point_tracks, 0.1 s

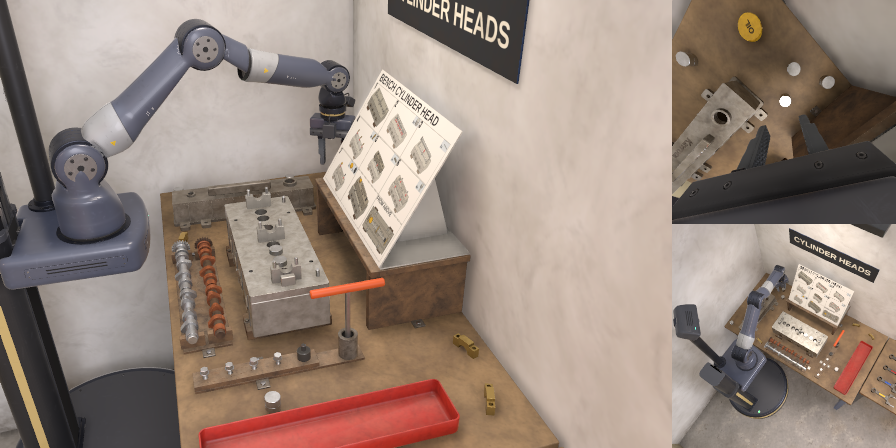R -8 -169 1644, 1 87 49, 97 11 -21, 44. Base. Camera 793, -1 -87 -49
0: (331.8, 115.7, 1.586)
1: (320.4, 158.1, 1.651)
2: (344.0, 160.3, 1.637)
base: (0.000, 0.000, 0.000)

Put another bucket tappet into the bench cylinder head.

0: (332.4, 130.0, 1.605)
1: (321.2, 171.1, 1.671)
2: (344.5, 173.5, 1.658)
